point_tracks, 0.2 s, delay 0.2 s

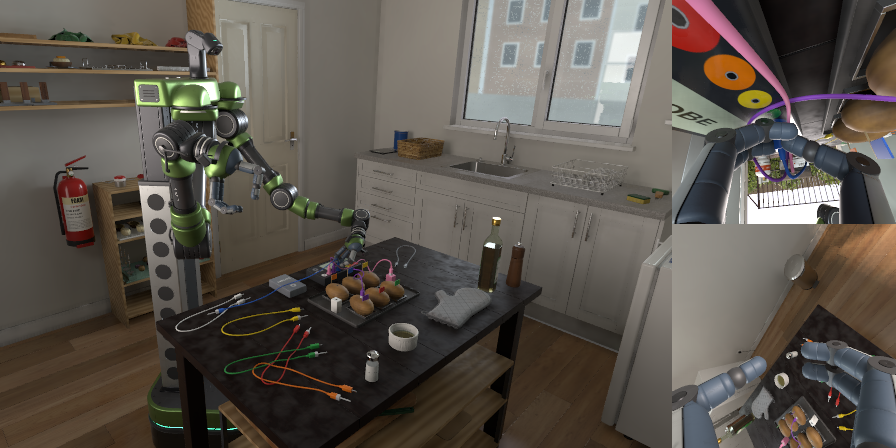R -194 -40 985, 52 85 -12, -83 53 17, 34, tips 0 -26 129, 12 25 131, -12 25 131. L 12 174 1794, -55 81 -17, 43 10 -90, 0, tips 0 6 127, 12 4 126, -12 -13 132. Base. Camera 1549, 2 -95 -32
0: (220.3, 159.6, 1.000)
1: (256.5, 198.4, 0.980)
2: (237.1, 211.5, 0.990)
3: (0.000, -0.026, 0.129)
4: (0.012, 0.025, 0.131)
5: (-0.012, 0.025, 0.131)
10: (354.3, 241.9, 1.815)
11: (339.0, 267.0, 1.785)
12: (336.8, 266.0, 1.803)
13: (0.000, 0.006, 0.127)
14: (0.012, 0.004, 0.126)
15: (-0.012, -0.013, 0.132)
base: (0.000, 0.000, 0.000)

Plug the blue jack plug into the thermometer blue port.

0: (220.7, 159.7, 1.000)
1: (256.9, 198.5, 0.980)
2: (237.6, 211.5, 0.990)
3: (0.000, -0.025, 0.129)
5: (-0.012, 0.026, 0.131)
10: (354.0, 244.7, 1.819)
11: (338.7, 269.9, 1.790)
12: (336.6, 268.9, 1.808)
13: (0.000, -0.013, 0.112)
14: (0.012, 0.012, 0.120)
15: (-0.012, 0.009, 0.118)
